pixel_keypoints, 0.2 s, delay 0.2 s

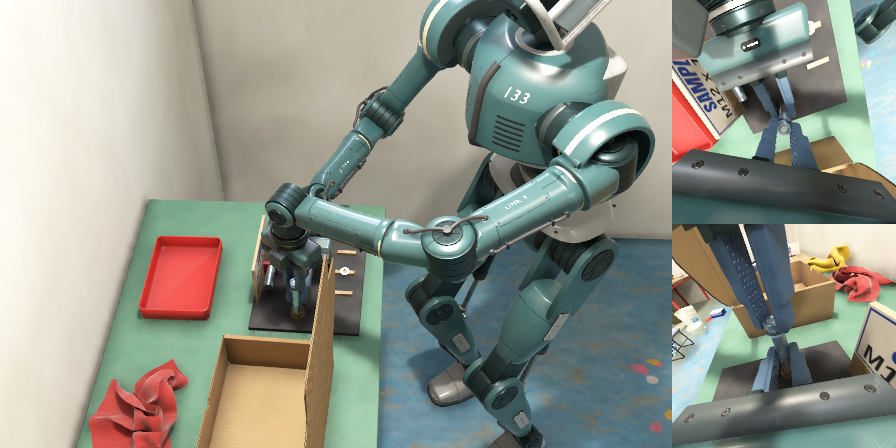R -77 141 1731, -13 91 -39, -99 -9 12, 16. L -80 108 1686, 2 68 74, 77 46 -45, 18. Base. Camera 1413, -2 -69 -73

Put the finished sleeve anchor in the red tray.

R469522500465606501455605500 L454521500468594498447572503 B500500500
